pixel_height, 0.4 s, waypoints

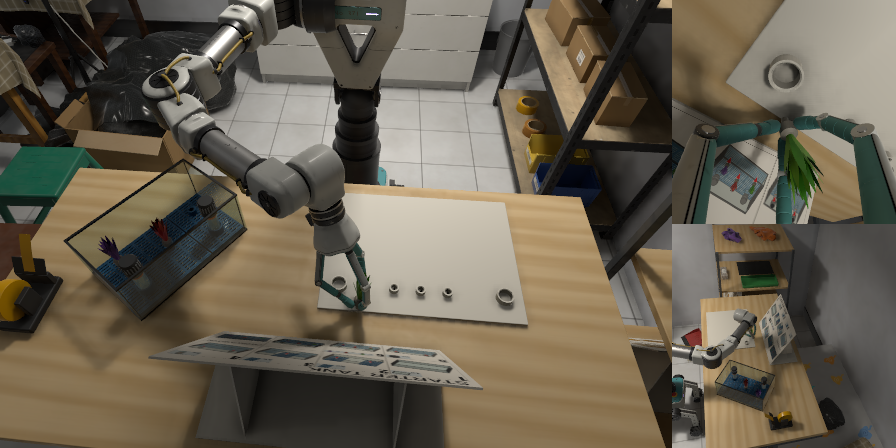R 28 759 398, 24 91 -33, 97 -21 15, 16, tips 0 -11 199, 16 10 199, -11 7 199. Base. Camera 795, -1 79 62, 100 2 0

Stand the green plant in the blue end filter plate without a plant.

R337281073488480514485t500509497i486491495m513494495 B500500500
